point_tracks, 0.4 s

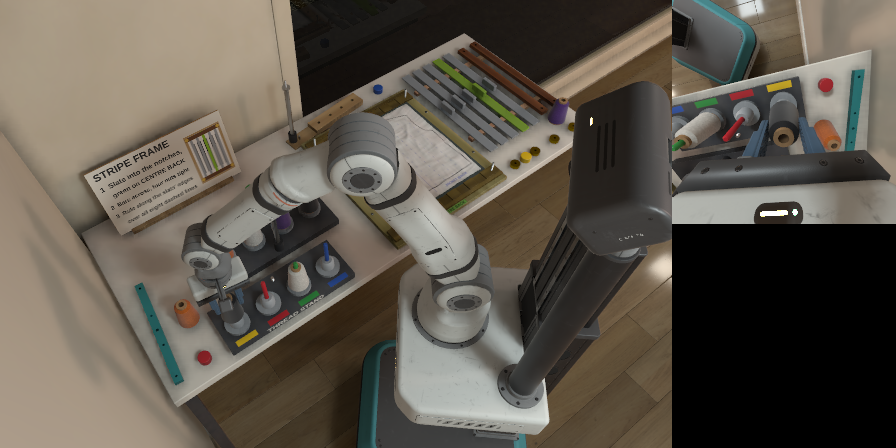R -230 169 1199, 4 57 82, -88 40 -24, 41. Base. Camera 1998, -4 -57 -82
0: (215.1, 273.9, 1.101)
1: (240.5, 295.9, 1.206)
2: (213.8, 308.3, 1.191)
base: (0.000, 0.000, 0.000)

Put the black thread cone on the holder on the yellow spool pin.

0: (219.3, 283.5, 1.132)
1: (241.6, 305.1, 1.236)
2: (219.8, 315.4, 1.223)
